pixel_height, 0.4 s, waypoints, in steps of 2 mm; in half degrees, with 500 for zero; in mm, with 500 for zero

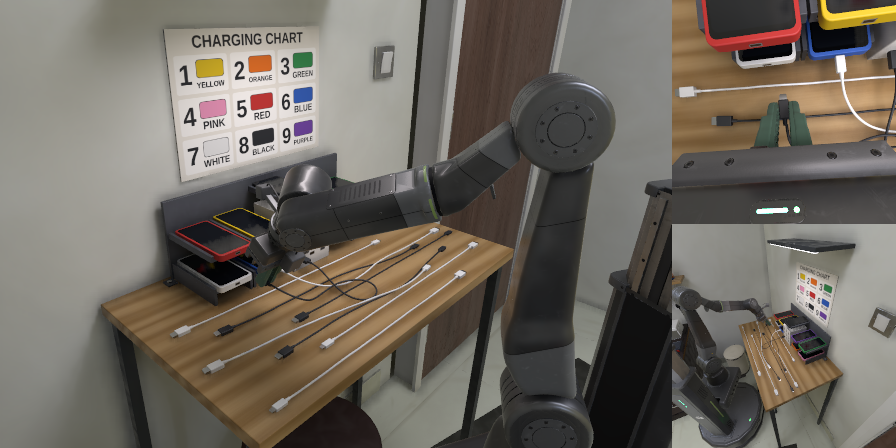R -121 462 782, -35 87 35, 70 0 71, 11. Camera 1384, 1 41 91, 100 -2 0

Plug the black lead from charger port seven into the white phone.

R246284449500495501489
